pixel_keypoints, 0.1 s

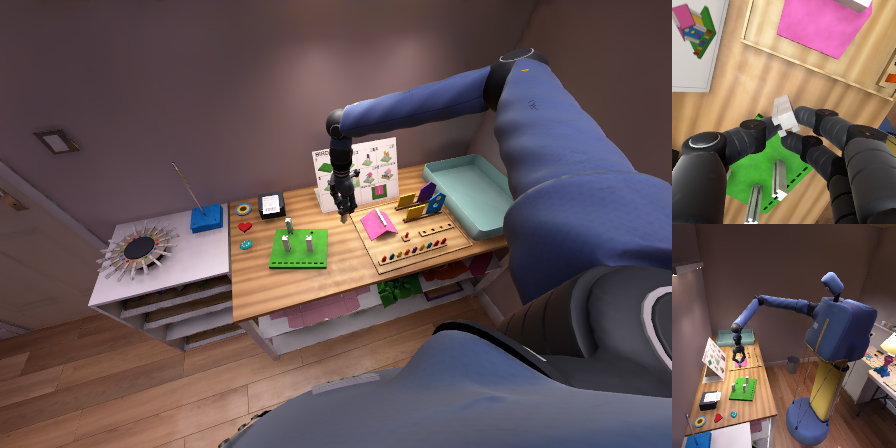R 26 -64 1010, 4 65 76, 57 61 -55, 8, tips 0 -17 176, 15 19 178, -15 8 175. Base. Head -22 50. Camera 917, 0 -64 -77

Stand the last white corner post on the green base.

R491447504491477500494480509t500508497i500488496m500501500 B500500500
